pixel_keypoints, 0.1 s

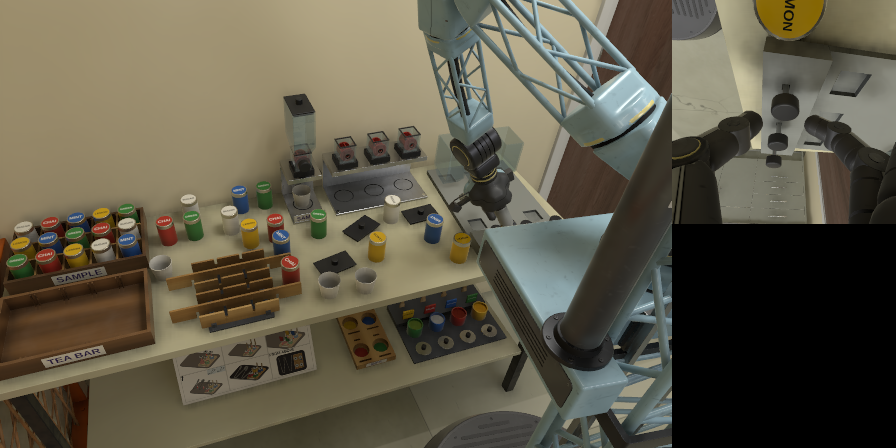R 409 -5 1313, 39 60 70, -31 -63 71, 43, tips 0 -34 176, 30 122 159, 0 32 178, -30 123 159. Base. Camera 962, 1 -75 -66

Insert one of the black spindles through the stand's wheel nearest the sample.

R650457507664512509653491505t500501500i500502498m500499500r500503498 B500500500
